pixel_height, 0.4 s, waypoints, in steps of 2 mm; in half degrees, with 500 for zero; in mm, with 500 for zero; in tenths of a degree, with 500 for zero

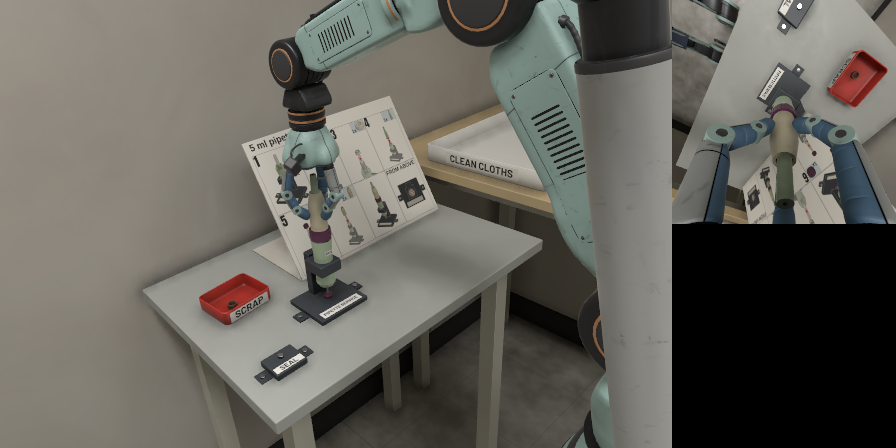R -71 395 828, -1 100 0, -71 -1 71, 24, tips 0 -20 145, 17 9 146, -17 10 146. Base. Camera 1351, -4 46 89, 100 10 0

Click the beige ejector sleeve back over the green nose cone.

R316208479500500500519t500488500i512507500m489506500 B500500500
